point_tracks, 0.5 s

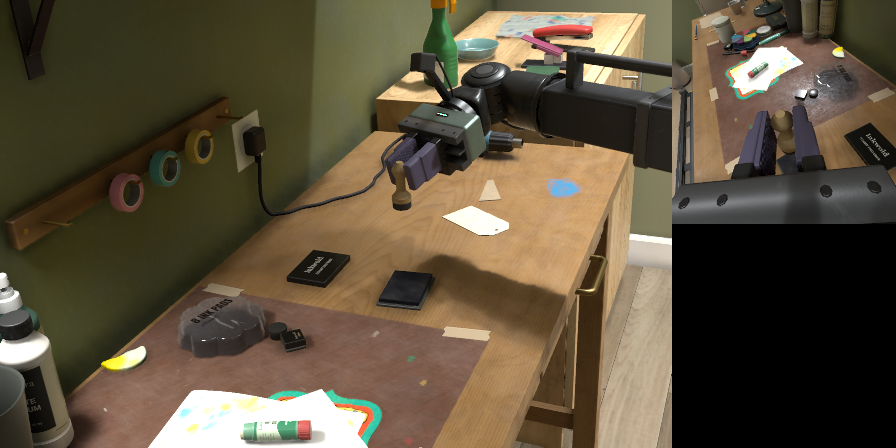R 87 -67 1078, -66 60 -46, -70 -26 66, 19. Camera 584, -8 -90 -43
0: (460.9, 117.2, 1.133)
1: (416.6, 172.9, 1.065)
2: (392.8, 165.9, 1.091)

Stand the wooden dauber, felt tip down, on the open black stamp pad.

0: (461.7, 158.8, 1.158)
1: (417.3, 215.3, 1.091)
2: (396.1, 208.2, 1.115)
